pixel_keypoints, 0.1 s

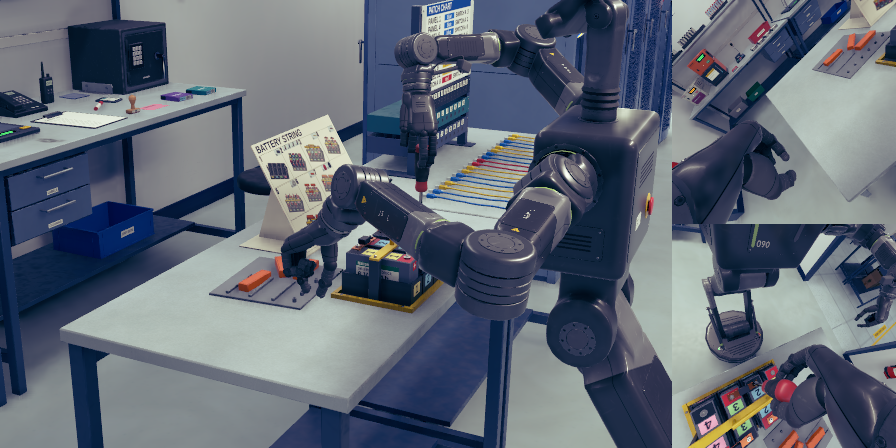R 185 -143 1984, -2 80 59, 7 59 -80, 26, tips 15 26 124, 24 66 125, 7 68 125, -10 40 63, -21 39 57. L -38 107 1563, 0 95 31, 81 18 -55, 6, tips 16 -32 124, 16 -62 126, 6 -43 74, -10 -40 66, -22 -39 59. Base. Camera 792, 0 -95 -31

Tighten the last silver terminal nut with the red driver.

R580324502588393496582404504t502514496i499492498m499493498r500500497l501500498 L476492500483596499469590501t500500500i500500500m500500500r500500500l500500499 B500500500
